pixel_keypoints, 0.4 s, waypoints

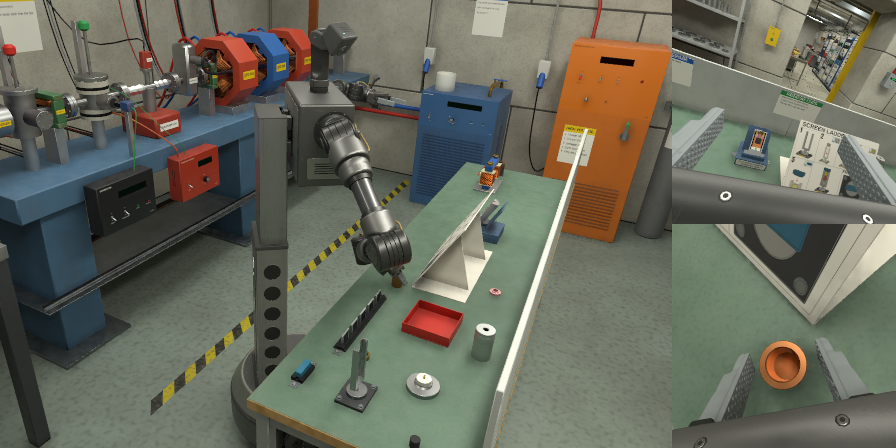R 218 187 1884, 45 61 65, 54 39 -74, 60. L 263 -518 2306, 84 33 -42, -51 22 -83, 110. Base. Camera 1009, 5 -90 -44

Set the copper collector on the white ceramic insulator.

R547549500557573494565583507 L536309500 B500500500
